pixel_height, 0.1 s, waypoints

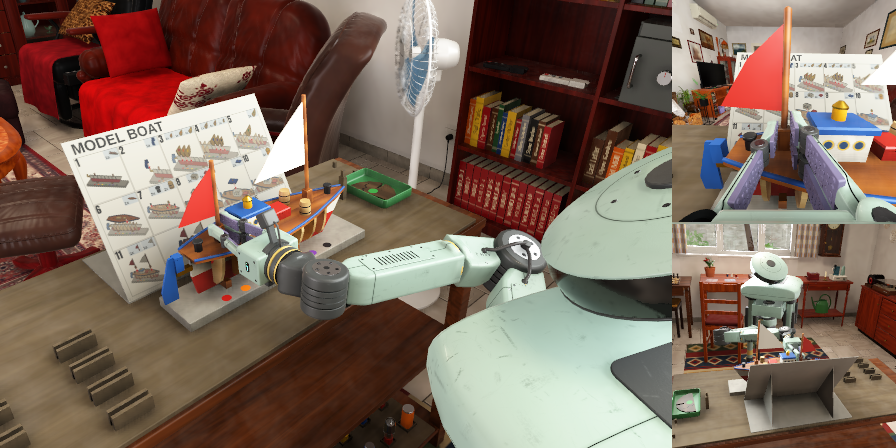R -184 499 817, -72 2 69, 69 -1 72, 14. Base. Camera 653, 1 51 86, 100 -2 0

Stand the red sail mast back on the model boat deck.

R222230149498501499497 B500500500
